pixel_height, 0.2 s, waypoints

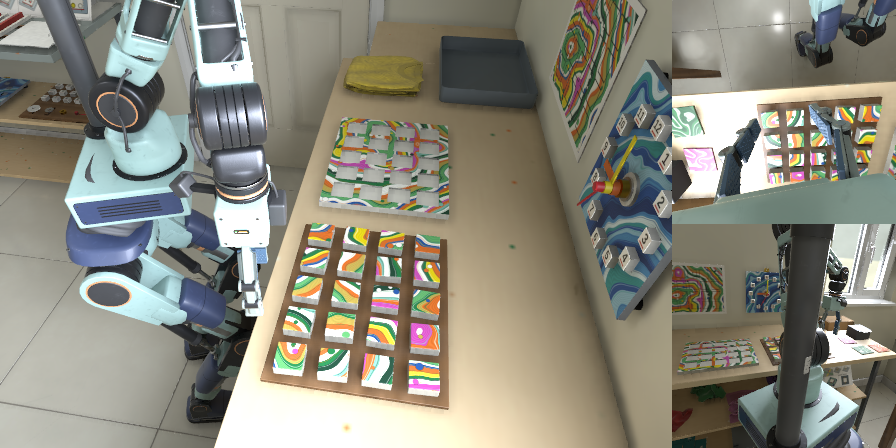R -121 547 435, -3 100 1, -4 -1 100, 86. Camera 712, 0 70 71, 100 1 0

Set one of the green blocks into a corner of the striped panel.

R287305130499507498489
